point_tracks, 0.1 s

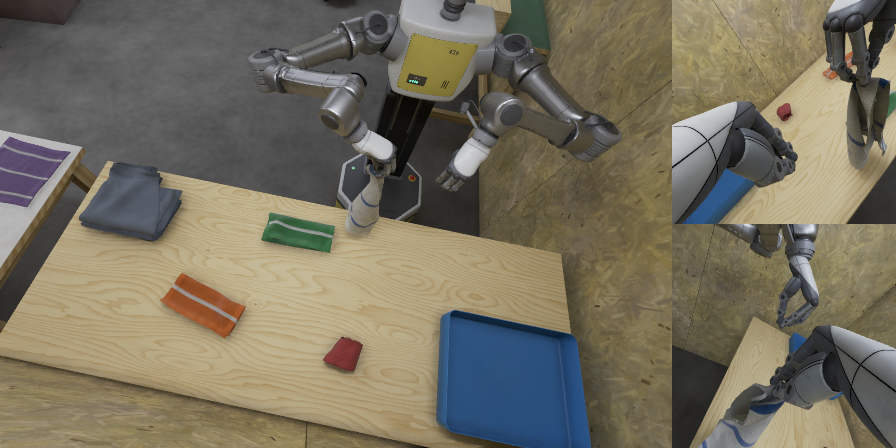R 130 -163 917, 10 44 89, 92 30 -25, 0, tips 17 44 135, 26 55 136, 6 56 135, -11 51 131. L 313 -129 919, -16 35 92, 51 -77 38, 0, tips 18 -46 133, 26 -56 136, 6 -54 135, -11 -55 131. Base. Camera 1150, 8 -42 -90
0: (380.7, 139.1, 0.810)
1: (376.2, 166.3, 0.919)
2: (382.8, 168.1, 0.914)
3: (0.017, 0.044, 0.135)
4: (0.026, 0.055, 0.136)
5: (0.006, 0.056, 0.135)
6: (-0.011, 0.051, 0.131)
10: (464.3, 156.3, 0.808)
11: (443.3, 176.3, 0.922)
12: (440.7, 181.2, 0.915)
13: (0.018, -0.046, 0.133)
14: (0.026, -0.056, 0.136)
15: (0.006, -0.054, 0.135)
16: (-0.011, -0.055, 0.131)
base: (0.000, 0.000, 0.000)

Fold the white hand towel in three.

0: (380.7, 139.3, 0.811)
1: (376.2, 166.4, 0.921)
2: (382.7, 168.2, 0.916)
3: (0.024, 0.088, 0.107)
4: (0.017, 0.027, 0.121)
5: (0.005, 0.043, 0.128)
6: (-0.011, 0.052, 0.132)
10: (464.2, 155.8, 0.807)
11: (443.8, 175.9, 0.921)
12: (441.1, 180.8, 0.914)
13: (0.018, -0.048, 0.133)
14: (0.025, -0.054, 0.136)
base: (0.000, 0.000, -0.001)
